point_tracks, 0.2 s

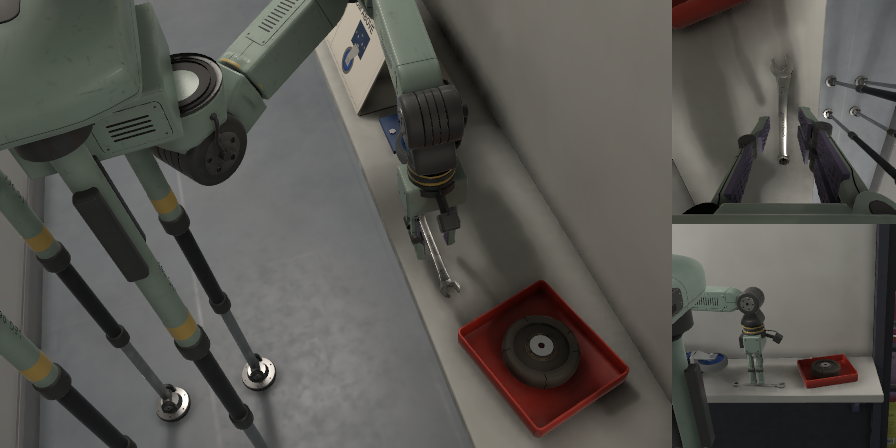R 146 20 1006, 13 60 79, -97 24 -3, 36. Camera 863, -13 -61 -78
0: (430.9, 184.0, 0.912)
1: (450.4, 231.6, 1.007)
2: (414.3, 240.7, 1.006)

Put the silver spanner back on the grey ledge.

0: (430.3, 185.0, 0.914)
1: (450.5, 232.4, 1.009)
2: (414.6, 242.2, 1.007)
